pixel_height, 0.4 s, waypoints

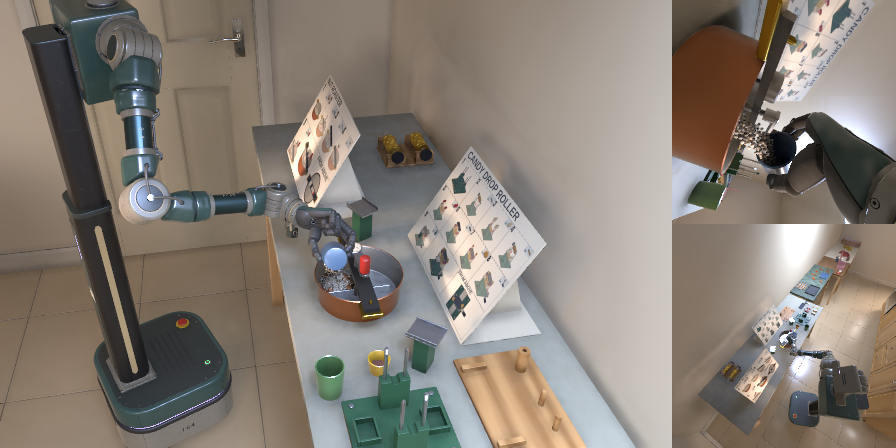R -4 904 1162, 21 20 -96, 97 -16 18, 50, tips 16 12 125, 24 78 125, 7 76 125, -10 43 56, -22 42 51. Base. Camera 1048, 0 58 82, 100 0 0

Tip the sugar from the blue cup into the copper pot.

R334250145485497512485t500520497i499491499m500490497r500500500l501499501 B500500500
